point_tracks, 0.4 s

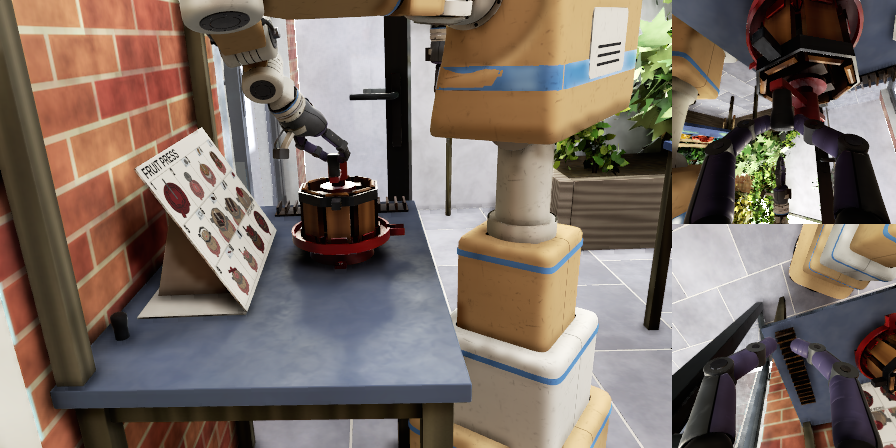R 261 -297 1341, 5 95 32, -39 32 -87, 14, tips 0 -16 146, 0 15 147. L -8 -129 1041, 46 45 76, -81 -13 57, 18, tips 0 16 144, 0 -18 145. Base. Camera 441, -5 -95 -32
0: (441.4, 51.6, 1.303)
1: (442.5, 101.7, 1.356)
2: (439.5, 103.4, 1.327)
3: (0.000, -0.016, 0.146)
4: (0.000, 0.015, 0.147)
10: (298.9, 118.1, 0.949)
11: (323.0, 155.2, 1.052)
12: (338.8, 156.4, 1.030)
13: (0.000, 0.016, 0.144)
14: (0.000, -0.018, 0.145)
base: (0.000, 0.000, 0.000)

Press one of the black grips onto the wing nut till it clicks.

0: (441.2, 51.6, 1.303)
1: (442.3, 101.6, 1.356)
2: (439.3, 103.3, 1.327)
10: (298.9, 116.0, 0.948)
11: (326.0, 154.0, 1.046)
12: (335.5, 154.7, 1.033)
13: (0.000, -0.024, 0.116)
14: (0.000, 0.038, 0.097)
